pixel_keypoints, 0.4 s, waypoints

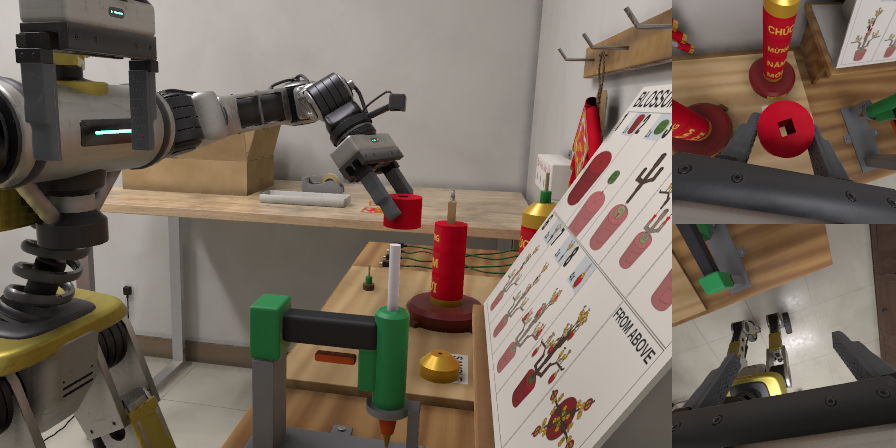R -207 -73 526, -2 98 20, -33 18 -93, 110. L 98 -24 888, 52 83 -22, -58 15 -80, 54. Base. Camera 392, 2 -98 -20

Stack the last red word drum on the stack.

R257160500 L522353473569452498575442506
